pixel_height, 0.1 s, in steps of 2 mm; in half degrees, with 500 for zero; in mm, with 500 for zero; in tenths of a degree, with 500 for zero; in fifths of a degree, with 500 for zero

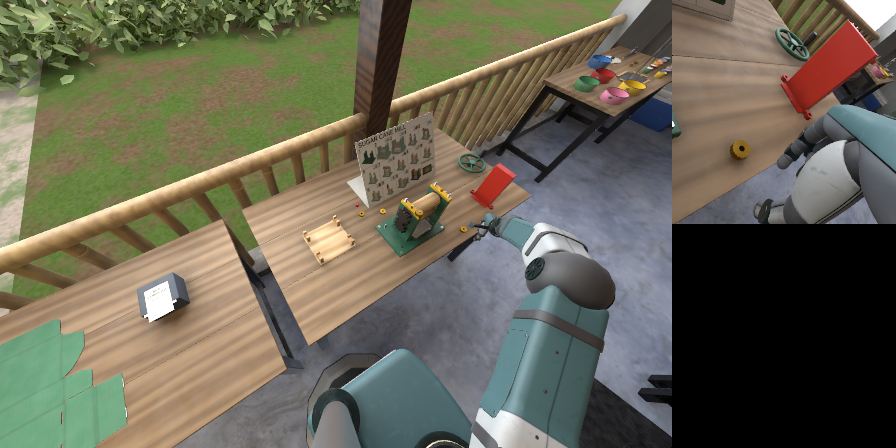R 556 786 460, -1 100 -1, 53 1 85, 23, tips 15 20 124, 15 73 126, 7 43 74. Base. Head 60 57. Camera 1628, 0 84 54, 100 0 0

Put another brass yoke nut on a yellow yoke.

R477232422500500500499t500500500i500501500m499500499 B525501525 E500500
